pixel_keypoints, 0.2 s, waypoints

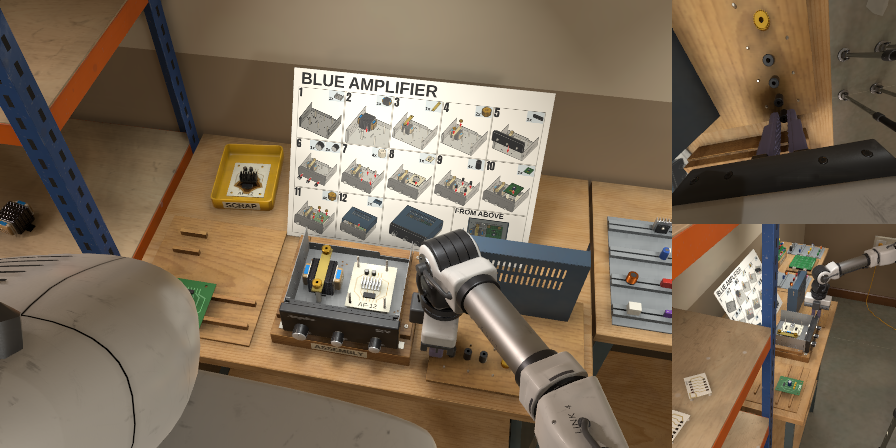R 156 186 1039, 4 63 78, -20 77 -61, 11. Base. Camera 961, -4 -63 -77

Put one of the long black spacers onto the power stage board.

R607605485601658485599681488
